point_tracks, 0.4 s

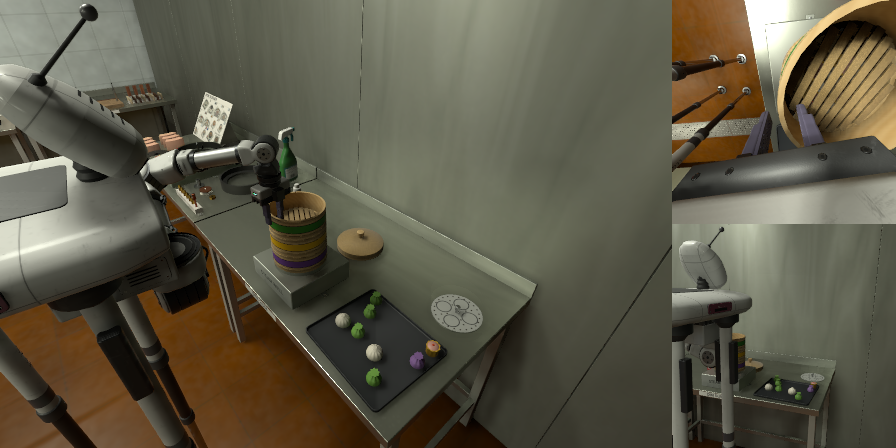R -191 -19 1067, 1 83 55, 67 -41 61, 36. Base. Camera 872, -1 -83 -56
0: (269.2, 182.1, 1.001)
1: (266.5, 220.4, 1.050)
2: (280.5, 213.2, 1.084)
base: (0.000, 0.000, 0.000)

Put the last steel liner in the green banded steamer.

0: (285.2, 163.8, 0.979)
1: (282.7, 204.3, 1.026)
2: (295.9, 197.1, 1.062)
